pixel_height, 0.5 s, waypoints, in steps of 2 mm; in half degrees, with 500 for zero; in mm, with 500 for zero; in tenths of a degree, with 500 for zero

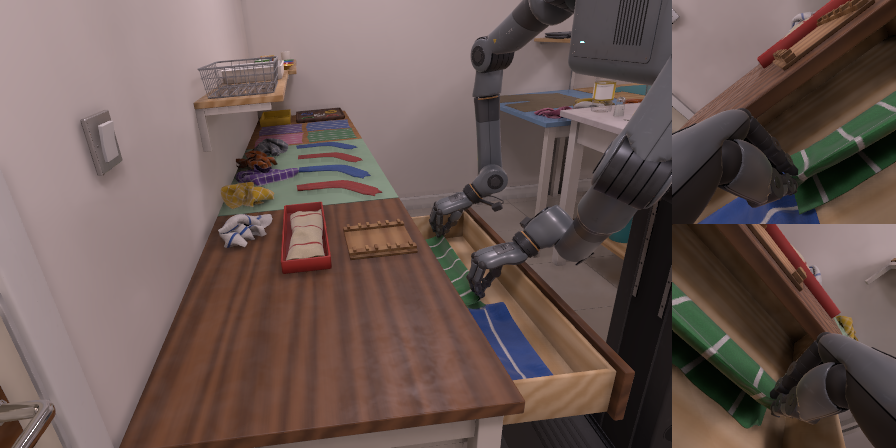R 276 596 1218, -24 95 17, -97 -23 -8, 0, tips 16 39 125, 24 52 125, 6 50 125, -13 48 121. L 298 593 900, -25 97 4, 97 25 7, 0, tips 15 -37 124, 24 -50 125, 6 -49 126, -13 -48 121. Base. Camera 1325, -3 41 91, 100 8 0

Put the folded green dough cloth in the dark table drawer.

R445236356501500501500t505535484i498481491m500490495r500500500 L484291357501500501500t506468486i498518491m500511494r500500500 B500500500
